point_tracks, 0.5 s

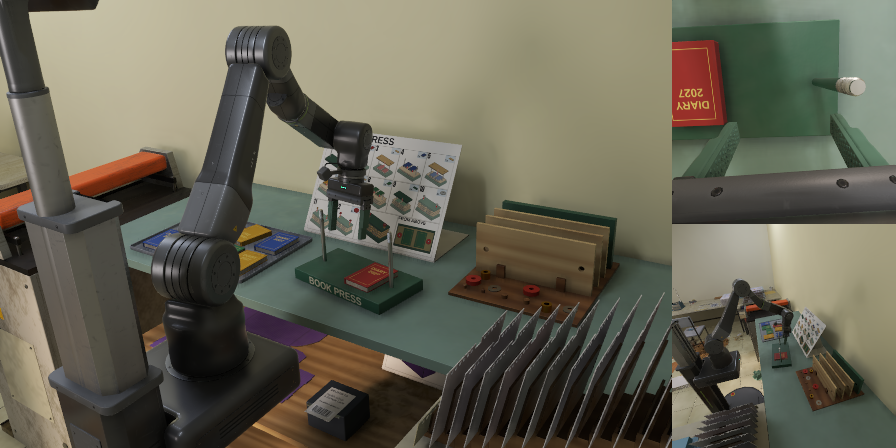R 27 14 1649, -7 97 24, -73 -22 65, 87. Base. Camera 760, -7 -92 -39
0: (349.9, 180.2, 1.620)
1: (362.6, 233.8, 1.614)
2: (330.1, 224.0, 1.684)
base: (0.000, 0.000, 0.000)

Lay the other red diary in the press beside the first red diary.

0: (311.3, 175.4, 1.697)
1: (326.0, 225.9, 1.697)
2: (295.4, 217.3, 1.764)
